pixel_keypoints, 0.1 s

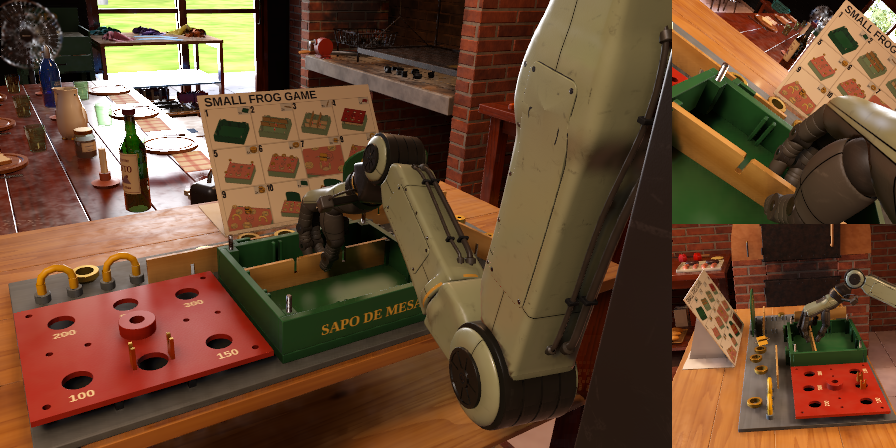R -27 53 1014, -12 86 50, -51 -49 71, 17, tips 19 38 148, 31 74 150, 8 73 149, -13 49 76. Base. Camera 522, 3 -92 -39

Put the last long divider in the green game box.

R491434492489537494479522491t500501501i499499500m500500501r500500503 B500500500
